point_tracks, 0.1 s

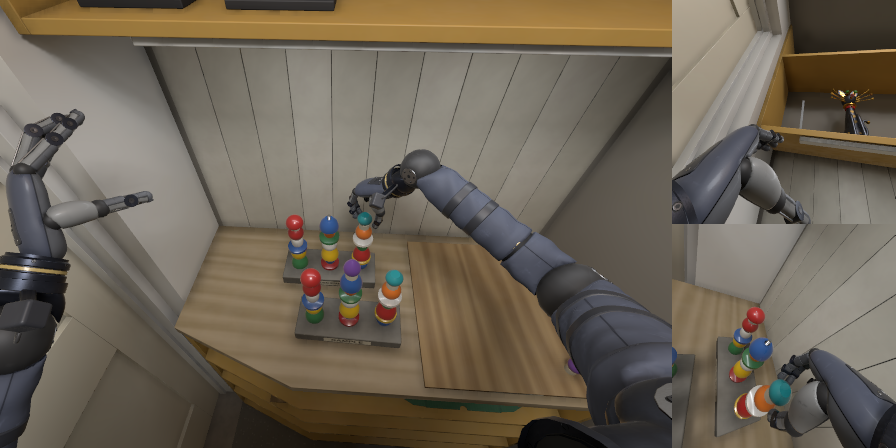R 75 -15 757, 1 68 73, -72 -50 48, 42, tips 15 18 125, 23 75 125, 6 75 126, -10 40 63, -22 39 57. L -293 -81 394, 49 -62 62, 48 78 40, 96, tips 15 12 123, 21 -106 124, 4 -106 125, -13 -107 122, -28 -104 102. Camera 788, 0 -68 -73
0: (368.4, 179.0, 0.669)
1: (374.9, 223.3, 0.742)
2: (355.7, 210.9, 0.772)
3: (0.015, 0.018, 0.125)
4: (0.023, 0.075, 0.125)
5: (0.006, 0.075, 0.126)
6: (-0.010, 0.040, 0.063)
7: (-0.022, 0.039, 0.057)
10: (0.8, 216.0, 0.320)
11: (141.7, 196.7, 0.417)
12: (71.8, 119.1, 0.371)
13: (0.015, 0.012, 0.123)
14: (0.021, -0.106, 0.124)
15: (0.004, -0.106, 0.125)
16: (-0.013, -0.107, 0.122)
17: (-0.028, -0.104, 0.102)

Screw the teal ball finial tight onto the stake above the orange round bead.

0: (368.0, 178.6, 0.670)
1: (376.5, 219.8, 0.751)
2: (352.3, 213.5, 0.766)
4: (0.023, 0.074, 0.125)
6: (-0.010, 0.040, 0.065)
7: (-0.021, 0.039, 0.057)
10: (0.7, 216.0, 0.321)
11: (141.5, 196.6, 0.418)
12: (71.7, 119.1, 0.371)
